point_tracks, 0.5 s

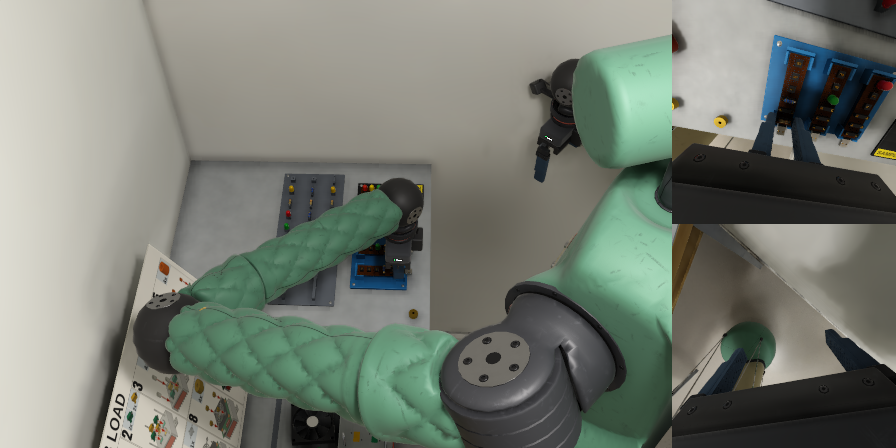R 444 -133 1781, 5 59 80, 68 -61 41, 110. L 125 84 1759, 6 59 81, 8 -81 58, 24. Base. Camera 2359, -6 -59 -80
0: (566.2, 115.6, 1.684)
1: (537.6, 176.0, 1.754)
2: (574.8, 138.3, 1.807)
10: (397.9, 229.9, 1.662)
11: (398.3, 256.1, 1.772)
12: (397.6, 274.5, 1.746)
base: (0.000, 0.000, 0.000)

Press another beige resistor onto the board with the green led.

0: (566.1, 115.6, 1.684)
1: (537.5, 176.0, 1.754)
2: (574.7, 138.3, 1.807)
10: (388.8, 215.4, 1.656)
11: (389.8, 242.6, 1.765)
12: (388.9, 260.9, 1.740)
